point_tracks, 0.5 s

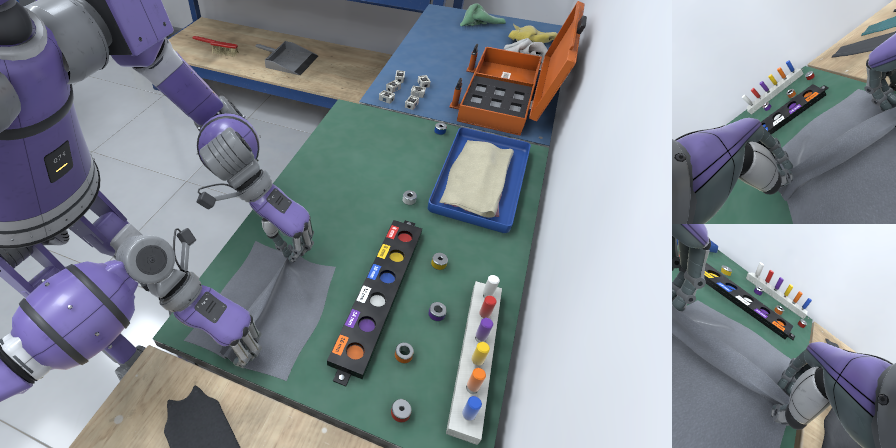R -168 202 785, 2 69 73, 92 27 -28, 23, tips 15 29 124, 21 66 125, 4 68 125, -13 65 121. L -90 55 886, 2 69 73, -92 -28 29, 0, tips 16 -44 123, 21 -57 125, 4 -55 124, -13 -52 122. Base. Camera 731, 0 -68 -73
0: (222.1, 302.4, 0.698)
1: (225.0, 337.7, 0.791)
2: (247.0, 346.6, 0.779)
3: (0.015, 0.029, 0.124)
4: (0.021, 0.066, 0.125)
5: (0.004, 0.068, 0.125)
6: (-0.013, 0.065, 0.121)
10: (281.3, 206.9, 0.799)
11: (283.2, 250.1, 0.889)
12: (292.5, 253.2, 0.883)
13: (0.016, -0.044, 0.123)
14: (0.021, -0.057, 0.125)
15: (0.004, -0.055, 0.124)
16: (-0.013, -0.052, 0.122)
base: (0.000, 0.000, 0.000)

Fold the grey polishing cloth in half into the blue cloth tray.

0: (222.1, 302.4, 0.698)
1: (229.1, 339.4, 0.789)
2: (242.9, 345.0, 0.781)
3: (0.016, 0.040, 0.121)
4: (0.021, 0.060, 0.124)
5: (0.004, 0.063, 0.124)
6: (-0.013, 0.061, 0.121)
13: (0.016, -0.049, 0.121)
14: (0.021, -0.051, 0.123)
15: (0.004, -0.054, 0.124)
